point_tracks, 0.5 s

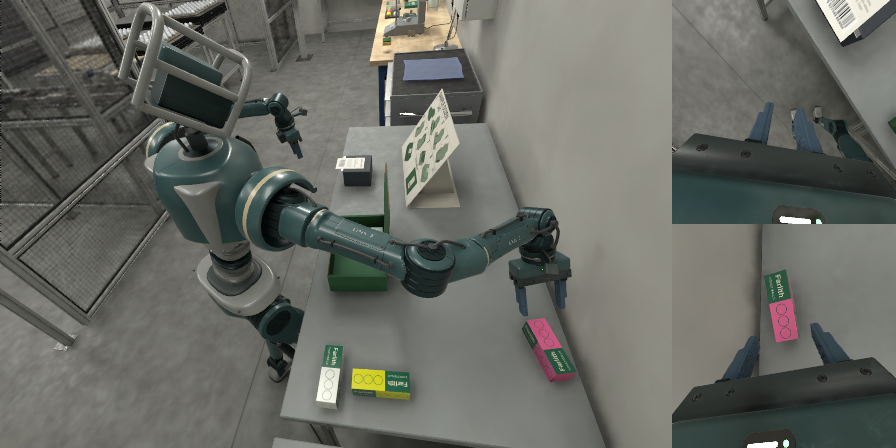R 476 190 745, 24 93 26, -97 22 9, 72. L -150 -277 1259, 23 63 74, 48 59 -65, 30. Base. Camera 1701, -11 -71 -69
0: (537.0, 258.1, 0.713)
1: (561.4, 301.0, 0.741)
2: (520.5, 309.0, 0.749)
10: (286.0, 125.9, 1.169)
11: (299.3, 155.0, 1.242)
12: (294.1, 149.2, 1.275)
base: (0.000, 0.000, 0.000)

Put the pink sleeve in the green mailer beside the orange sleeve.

0: (543.5, 284.0, 0.731)
1: (565.0, 326.1, 0.759)
2: (524.9, 332.2, 0.767)
10: (286.1, 125.9, 1.170)
11: (299.3, 155.0, 1.243)
12: (294.1, 149.2, 1.275)
